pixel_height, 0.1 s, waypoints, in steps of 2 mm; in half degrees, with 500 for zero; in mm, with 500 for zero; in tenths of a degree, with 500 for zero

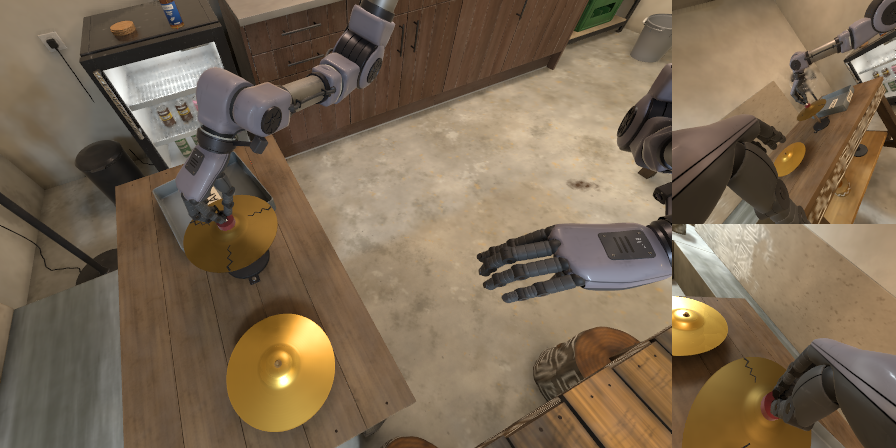R -258 468 377, 0 100 0, -70 0 -72, 7, tips 15 34 124, 21 53 126, 5 58 125, -11 51 122, -29 51 109. L 231 405 200, -39 92 4, 92 39 -9, 96, tips 15 12 123, 26 -105 124, 5 -106 125, -16 -106 122, -40 -102 103. Base. Camera 1448, -5 81 59, 100 7 0

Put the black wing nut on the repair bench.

R220213490500502500493t502518494i499490496m500495498r500497499l499500500 L522272522500500500500 B500500500
